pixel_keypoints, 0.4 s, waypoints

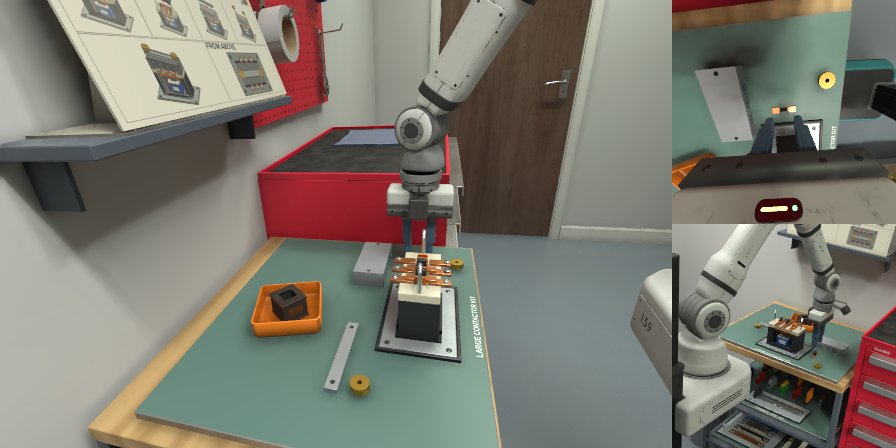R 154 47 671, 7 92 40, 96 5 -27, 28. Base. Camera 1199, -7 -91 -40

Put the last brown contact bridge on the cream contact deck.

R583476525568561523593565524
